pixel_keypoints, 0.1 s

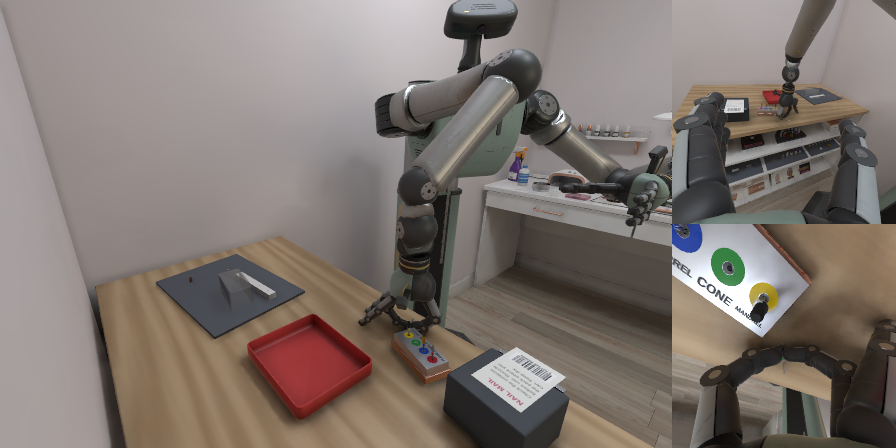R 159 225 712, 2 94 35, -93 -11 35, 0, tips 0 -11 129, 23 99 133, 0 7 130, -23 98 133. L 547 -53 685, -97 16 -21, -25 -37 89, 126, tips 0 76 145, 23 -74 147, 0 -74 147, -23 -74 147. Base. Camera 453, -1 -94 -33

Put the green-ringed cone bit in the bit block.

R575582501577656500568654500t500503499i500493506m500496498r500493505 L805449500730446500798478500
